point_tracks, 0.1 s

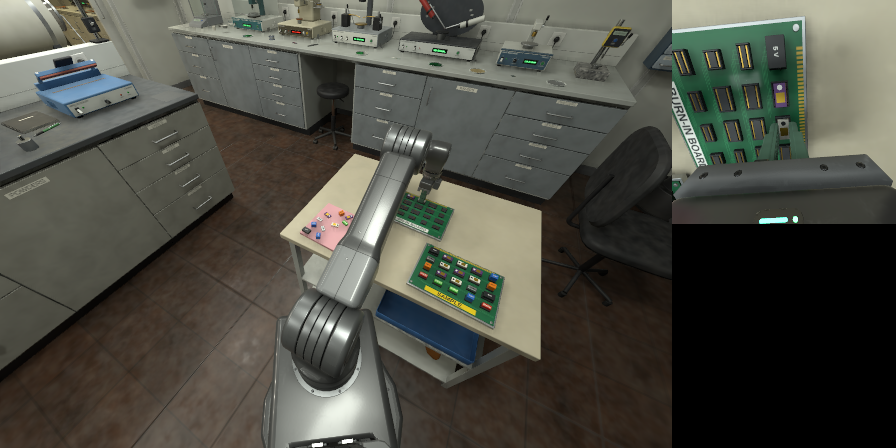R 371 -109 1036, 0 66 75, 54 -64 56, 14. Base. Camera 737, 0 -67 -75
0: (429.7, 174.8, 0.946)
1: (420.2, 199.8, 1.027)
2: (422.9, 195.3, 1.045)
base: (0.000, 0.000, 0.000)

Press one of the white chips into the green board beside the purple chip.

0: (428.4, 178.4, 0.958)
1: (419.6, 202.0, 1.042)
2: (421.1, 199.3, 1.054)
